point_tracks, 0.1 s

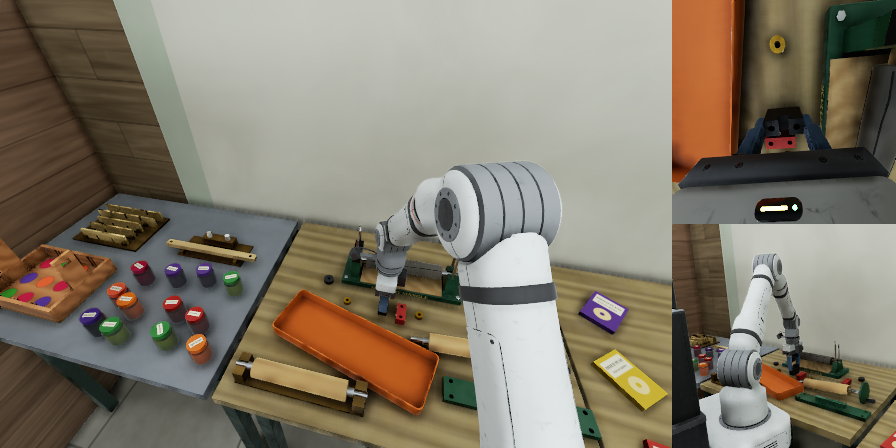R 130 201 827, 1 78 63, 24 -61 76, 52. Camera 728, 0 -77 -63
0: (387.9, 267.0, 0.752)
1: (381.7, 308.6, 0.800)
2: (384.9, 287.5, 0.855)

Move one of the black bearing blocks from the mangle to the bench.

0: (387.1, 269.9, 0.759)
1: (381.1, 309.3, 0.811)
2: (383.9, 291.3, 0.857)
